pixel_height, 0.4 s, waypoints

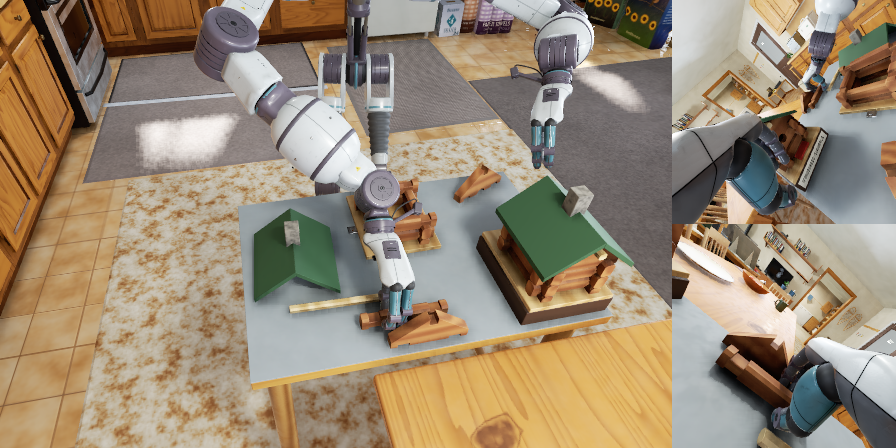R 113 795 557, -8 96 -29, 22 -26 -94, 32, tips 21 32 154, 30 84 154, 6 84 154. L 500 650 907, 14 94 -31, 40 24 88, 36, tips 22 -30 153, 30 -86 154, 5 -86 154. Base. Camera 823, 0 69 72, 100 0 0

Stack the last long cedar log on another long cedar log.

R389310032500500500475t500507500i500493500m500492500 L541156173500500500501t500500500i500499500m500500500 B500500500
